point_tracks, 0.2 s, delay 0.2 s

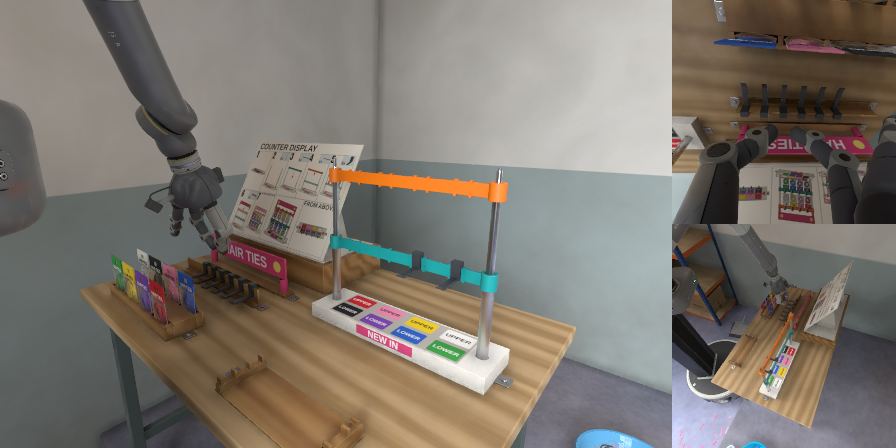R -264 40 828, 17 86 49, -75 -22 63, 15, tips 0 -20 176, 30 124 157, 0 18 178, -30 125 157. Base. Camera 375, -1 -97 -25
0: (196.1, 192.4, 0.769)
1: (219.4, 243.2, 0.817)
2: (210.7, 239.3, 0.839)
3: (0.000, -0.020, 0.176)
4: (0.030, 0.124, 0.157)
5: (0.000, 0.018, 0.178)
6: (-0.030, 0.125, 0.157)
base: (0.000, 0.000, 0.000)

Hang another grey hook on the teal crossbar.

0: (171.8, 196.1, 0.831)
1: (194.9, 243.1, 0.879)
2: (187.3, 239.4, 0.901)
4: (0.030, 0.124, 0.158)
